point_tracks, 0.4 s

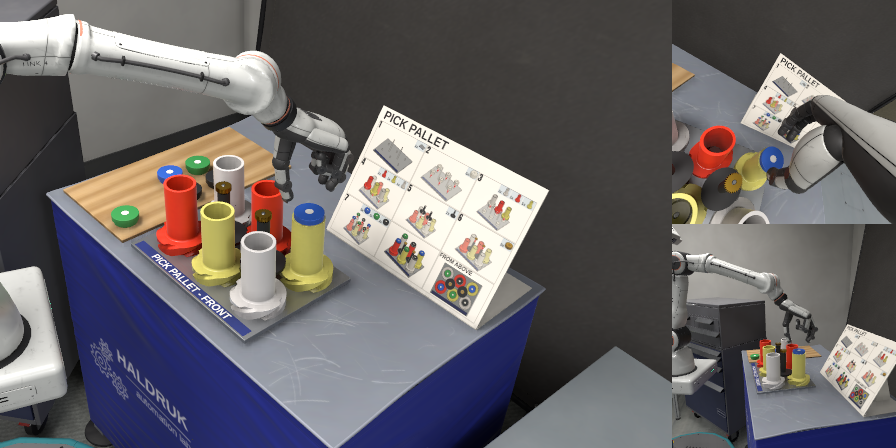R -53 -73 1496, -5 80 60, 81 -31 49, 67, tips 21 22 176, 34 111 178, 9 111 178, -14 60 82, -31 57 74. Base. Camera 1053, 6 -81 -59
0: (309.0, 129.0, 1.424)
1: (287.4, 191.1, 1.474)
2: (325.9, 177.7, 1.517)
3: (0.021, 0.022, 0.176)
4: (0.034, 0.111, 0.178)
5: (0.009, 0.111, 0.178)
6: (-0.014, 0.060, 0.082)
7: (-0.031, 0.057, 0.074)
base: (0.000, 0.000, 0.000)

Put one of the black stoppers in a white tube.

0: (283.5, 101.3, 1.475)
1: (261.2, 162.1, 1.525)
2: (303.3, 150.5, 1.568)
3: (0.021, 0.019, 0.176)
4: (0.034, 0.114, 0.178)
5: (0.009, 0.114, 0.178)
6: (-0.014, 0.057, 0.094)
7: (-0.031, 0.056, 0.080)
